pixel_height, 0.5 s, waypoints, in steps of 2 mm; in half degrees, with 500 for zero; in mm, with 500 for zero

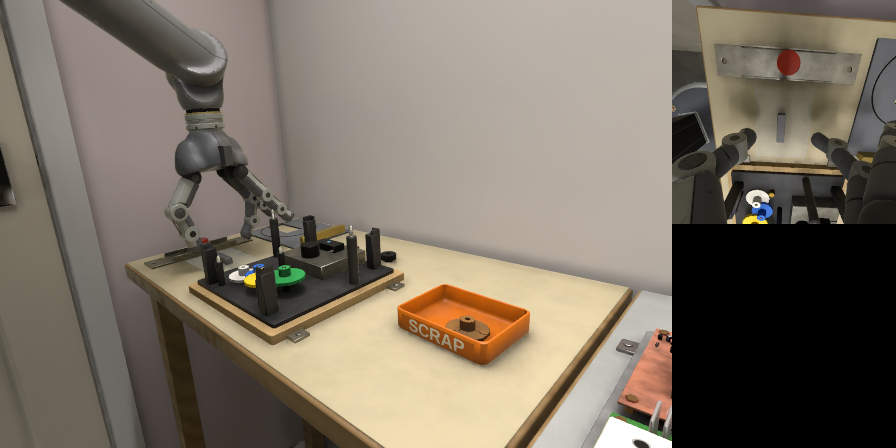R -213 175 664, 0 100 0, 73 0 69, 74, tips 0 -50 176, 30 125 157, 0 48 178, -30 123 159. Camera 1028, -2 25 97, 100 7 0

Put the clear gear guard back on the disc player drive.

R223248412500500500501t500500500i500500500m500500500r500502498
